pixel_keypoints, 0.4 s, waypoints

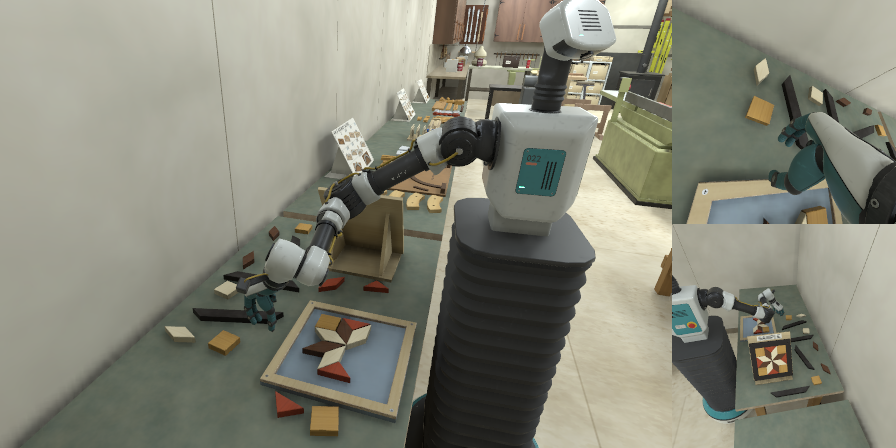R -181 244 994, 9 94 34, -73 -17 66, 46, tips 15 16 124, 24 77 126, 7 77 126, -10 40 66, -21 39 60. Base. Camera 745, 1 -90 -43

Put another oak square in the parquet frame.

R380587509394651530377640510t500500500i500500500m500500500r500500500l500500500 B500500500
